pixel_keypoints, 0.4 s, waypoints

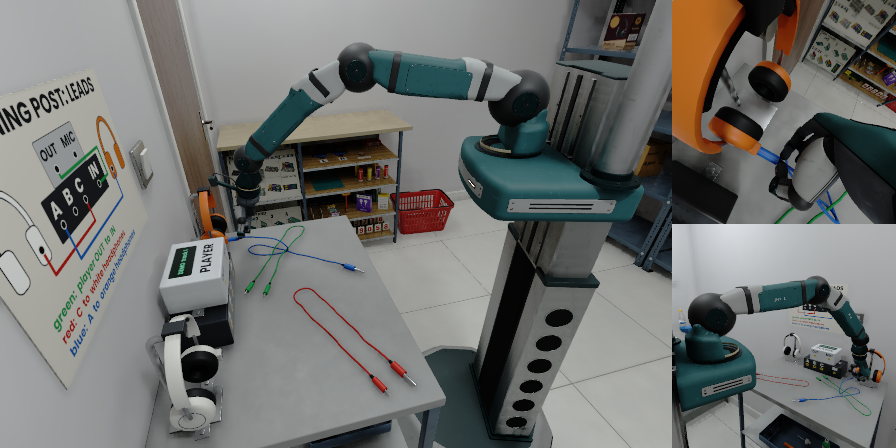R -271 45 988, -8 99 -8, -12 7 99, 2, tips 17 33 106, 19 56 108, 7 44 65. Base. Camera 594, -4 -86 -51

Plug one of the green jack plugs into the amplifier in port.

R418442478412504469413505491t499489501i498519500m500500508
